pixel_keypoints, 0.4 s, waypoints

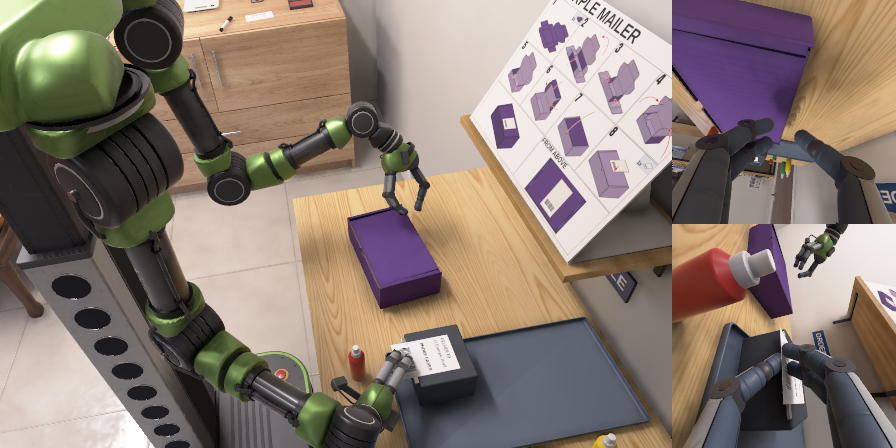R 121 262 971, 49 -50 71, 16 -75 -64, 0, tips 0 -7 145, 12 6 146, -12 9 147. L 176 -41 1222, 22 97 12, 94 -24 24, 22, tips 0 20 146, 12 -19 147, -12 -19 147. Base. Camera 945, -8 -73 -68

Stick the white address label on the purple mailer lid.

R534774494560708496564696493t500506497i500495498m500493497 L562399499581469500563477499t500500500i500500499m500500500 B500500500
